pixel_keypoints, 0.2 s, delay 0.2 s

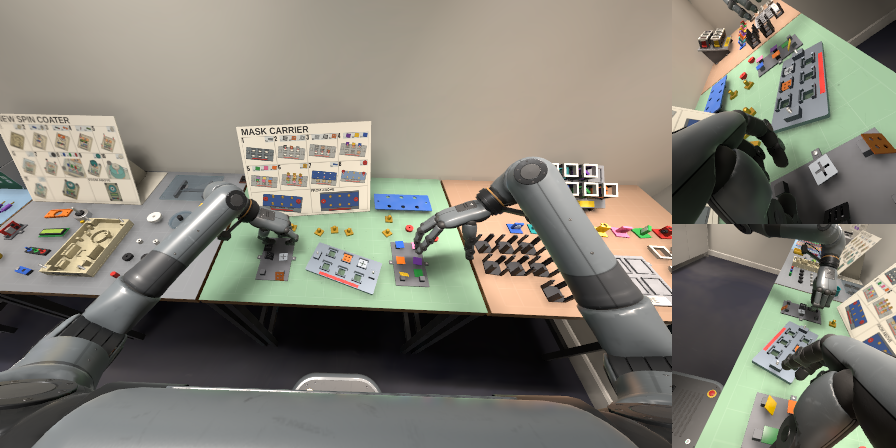R 267 67 553, -6 86 51, -97 -16 16, 96, tips 17 -13 122, 29 106 123, 6 107 125, -18 107 121. L -169 57 692, 0 62 79, -99 9 -6, 15, tips 17 -24 107, 26 -68 109, 6 -43 74, -13 -40 66. Base. Camera 617, 0 -62 -78

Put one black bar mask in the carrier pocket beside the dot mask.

R622474501t500500500r500500500 L421492531427528527435526527t500500500i500500500m500500499r500500500 B500500500
